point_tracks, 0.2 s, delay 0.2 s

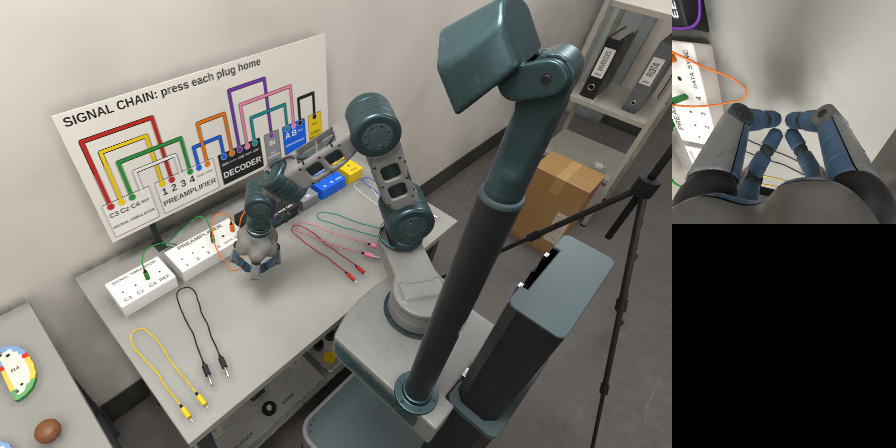R -213 115 1104, -19 65 74, 9 76 -64, 15, tips 0 -18 156, 16 0 156, 0 16 156, -16 0 155. Base. Camera 965, 6 -72 -70
0: (256.6, 238.5, 1.015)
1: (254.2, 261.4, 1.115)
2: (253.7, 272.3, 1.092)
3: (0.000, -0.018, 0.156)
4: (0.016, 0.000, 0.156)
5: (0.000, 0.016, 0.156)
6: (-0.016, 0.000, 0.155)
base: (0.000, 0.000, 0.000)

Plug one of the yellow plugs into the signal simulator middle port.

0: (222.8, 267.3, 0.948)
1: (234.1, 296.8, 1.037)
2: (231.7, 309.9, 1.004)
3: (0.000, -0.021, 0.157)
4: (0.021, 0.000, 0.158)
5: (0.000, 0.020, 0.157)
6: (-0.021, 0.000, 0.157)
